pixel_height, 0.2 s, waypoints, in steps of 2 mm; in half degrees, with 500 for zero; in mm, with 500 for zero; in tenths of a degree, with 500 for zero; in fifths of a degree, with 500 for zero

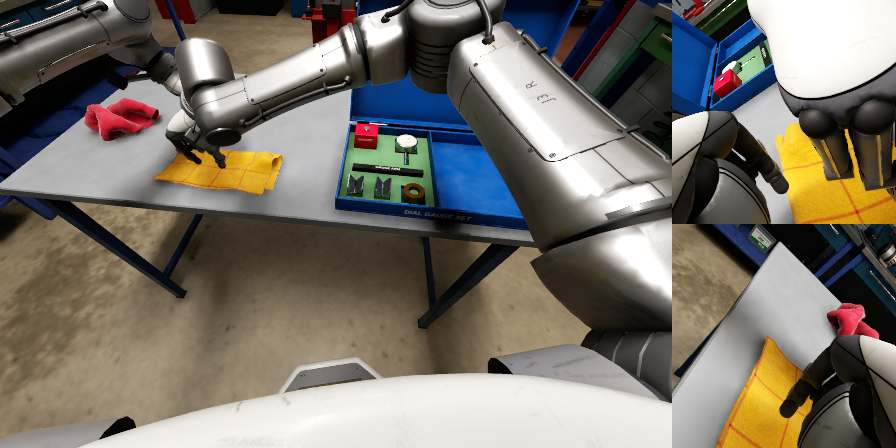R -291 385 454, 6 99 16, -96 1 28, 28, tips 14 20 134, 16 81 135, 7 47 80, -11 43 71. L -293 382 544, -1 100 0, -100 -1 2, 28, tips 14 -20 134, 16 -81 136, 7 -47 80, -11 -43 71. Base. Head -8 54. Camera 1271, 0 81 59, 100 0 0

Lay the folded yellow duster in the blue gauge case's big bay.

R205165438501491501499t500501500i500499500m500500500r500500500 L222139440500515499501t500500500m500500499r500500500 B500500500 E499499
